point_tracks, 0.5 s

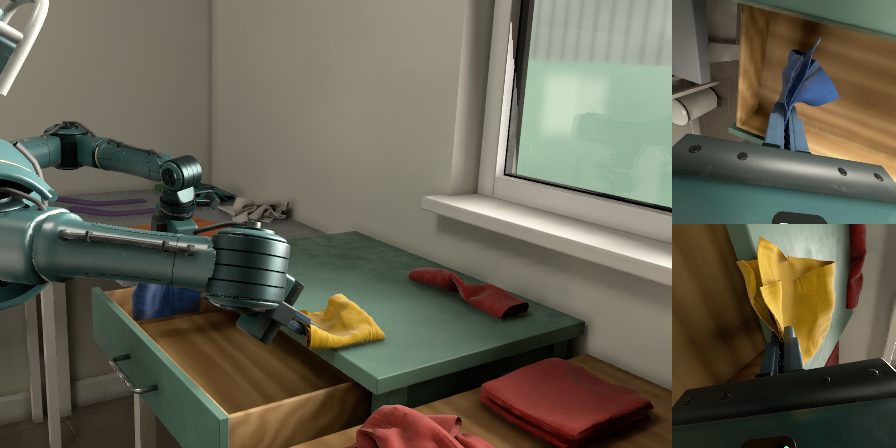R -43 177 1190, 65 49 58, 52 -84 14, 3. L -335 86 1441, -19 88 44, 53 47 -70, 3. Base. Camera 1291, 4 -97 -24
0: (258.6, 297.9, 1.119)
1: (305.7, 334.6, 1.188)
2: (312.9, 322.7, 1.191)
10: (175.8, 213.2, 1.388)
11: (172.2, 268.3, 1.433)
12: (168.0, 262.5, 1.449)
base: (0.000, 0.000, 0.000)

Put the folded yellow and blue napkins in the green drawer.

0: (258.7, 298.0, 1.120)
1: (306.2, 334.1, 1.188)
2: (312.5, 323.8, 1.191)
10: (179.8, 228.6, 1.391)
11: (174.3, 280.9, 1.442)
12: (170.7, 275.2, 1.456)
